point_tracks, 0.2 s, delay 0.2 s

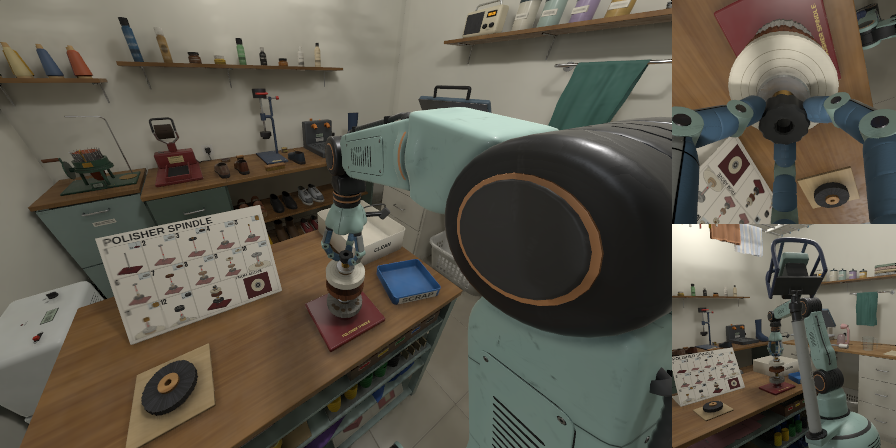R 24 79 566, 0 84 54, -37 50 -78, 28, tips 0 -23 145, 19 12 146, -17 11 145. Base. Camera 613, 0 -84 -54
0: (345.5, 213.0, 0.502)
1: (347.6, 248.6, 0.585)
2: (341.2, 260.2, 0.548)
3: (0.000, -0.023, 0.145)
4: (0.019, 0.012, 0.146)
5: (-0.017, 0.011, 0.145)
base: (0.000, 0.000, 0.000)

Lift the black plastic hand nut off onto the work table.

0: (346.3, 212.3, 0.500)
1: (344.1, 249.4, 0.579)
2: (346.1, 258.0, 0.551)
3: (0.000, 0.011, 0.124)
4: (-0.019, -0.012, 0.111)
5: (0.023, -0.012, 0.110)
